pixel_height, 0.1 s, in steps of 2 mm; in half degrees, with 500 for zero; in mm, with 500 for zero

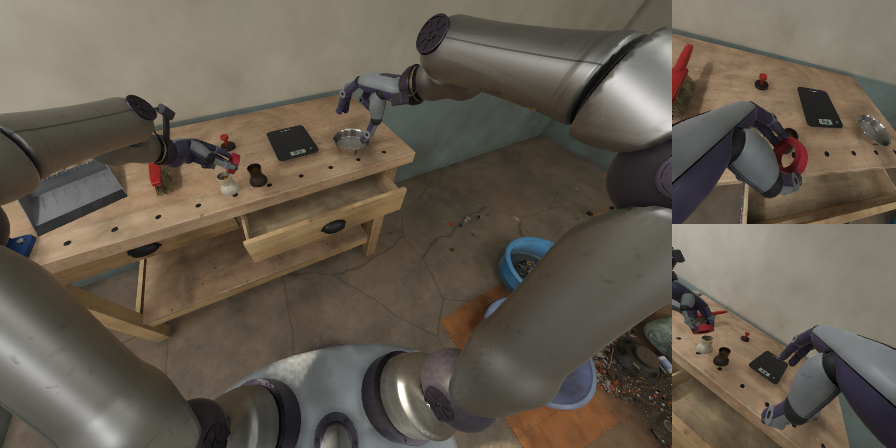R 44 285 528, -37 91 19, -54 -38 75, 78, tips 17 4 137, 27 99 138, 6 98 138, -11 31 88. L -299 400 522, 74 64 19, 47 -30 -83, 50, tips 17 -19 137, 26 -85 138, 5 -85 138, -11 -28 72. Camera 1436, 0 80 61, 100 0 0

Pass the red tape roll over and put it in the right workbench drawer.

R352119576506491507501t500500500i500500500m500500500r500500501 L241157523504502482485t501481497i499509499m500512497r500500500
